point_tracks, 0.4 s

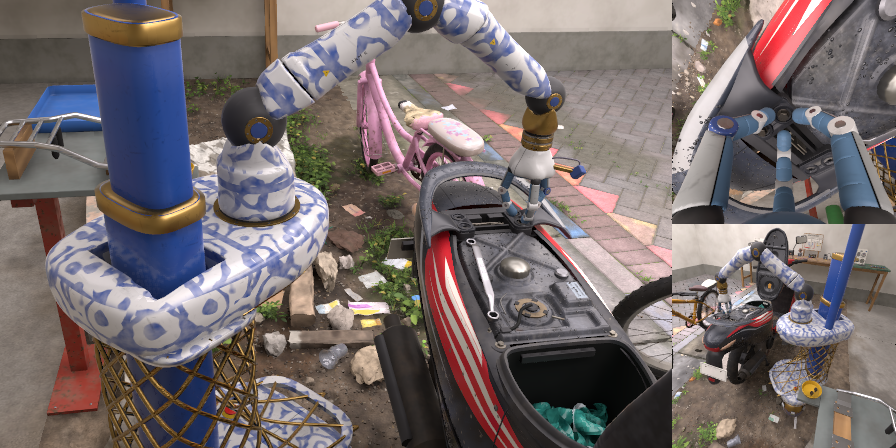R 391 -25 1389, -3 87 49, -87 22 -44, 24, tips 0 -20 147, 17 10 147, -17 10 147. Base. Camera 705, 3 -87 -49
0: (532.4, 158.3, 1.330)
1: (530.1, 209.1, 1.399)
2: (514.4, 213.5, 1.379)
3: (0.000, -0.020, 0.147)
4: (0.017, 0.010, 0.147)
5: (-0.017, 0.010, 0.147)
base: (0.000, 0.000, 0.000)

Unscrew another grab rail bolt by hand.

0: (532.1, 160.2, 1.332)
1: (529.8, 210.8, 1.401)
2: (514.2, 215.2, 1.381)
5: (-0.017, 0.010, 0.146)
